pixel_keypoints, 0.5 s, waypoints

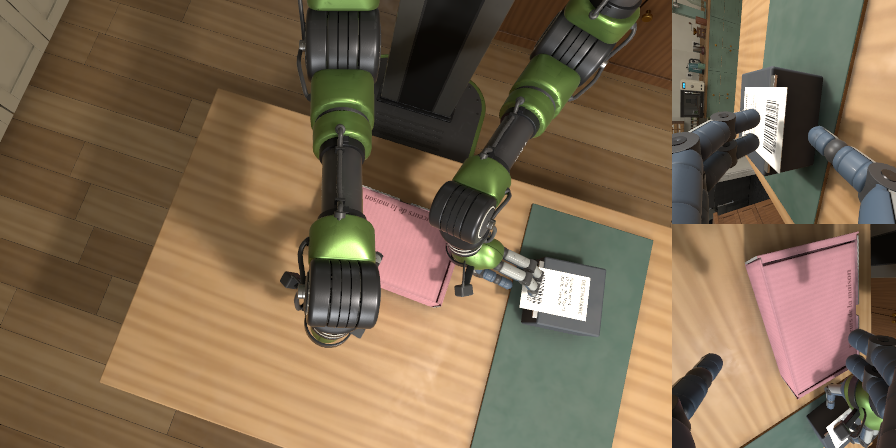R 24 98 756, 22 -17 96, 45 -85 -26, 105, tips 0 -61 146, 12 61 147, -12 60 147. L 317 103 840, 76 52 39, -49 6 87, 40, tips 0 29 146, 12 -28 146, -12 -28 147. Base. Camera 933, 0 -19 -98

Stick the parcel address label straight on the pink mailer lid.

R497632500496642501534540499t500500500i500500500m500500500 L646538501675588504706591498t500500500i500500500m500500500 B500500500
